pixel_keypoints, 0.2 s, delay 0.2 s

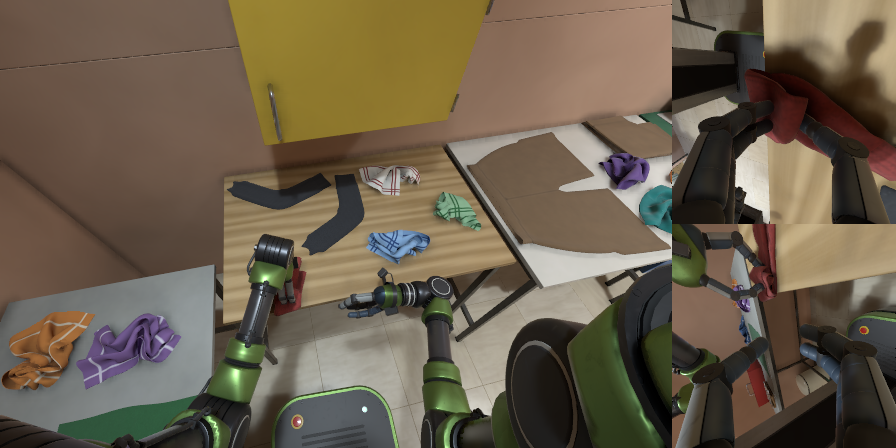R 34 230 792, -88 34 33, 47 47 75, 34, tips 0 -26 145, 12 25 147, -12 25 146. L -140 204 849, 4 81 59, -15 -58 80, 22, tips 0 20 145, 12 -19 147, -12 -19 147. Base. Head -9 54. Camera 1622, 0 -58 -81

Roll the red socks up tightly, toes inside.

R552606500506619496517628504t500500500i500500500m500500500 L446577455451590491452614498t500502500i500498500m500498500 E500500
